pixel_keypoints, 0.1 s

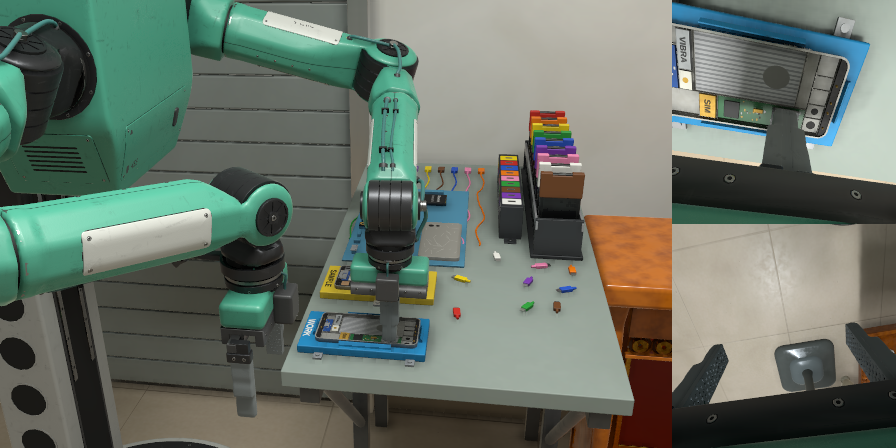R -85 171 882, 3 91 41, 18 -41 89, 110. L 81 163 1167, 2 91 42, 98 5 -17, 0. Base. Camera 666, -3 -91 -41

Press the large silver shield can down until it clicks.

R418584500409773500439674500 L553555500
